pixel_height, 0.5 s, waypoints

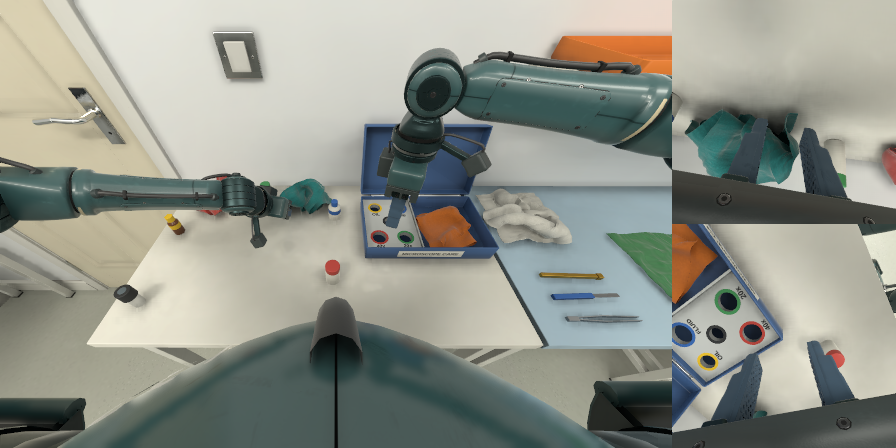R 111 297 299, -2 100 -1, -35 -1 -94, 44. L -153 444 447, 15 79 60, -97 1 23, 32. Base. Head 0 48. Camera 489, 0 74 67, 100 0 0

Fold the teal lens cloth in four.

R395210192500500500500 L280211026 B500500500 E499500
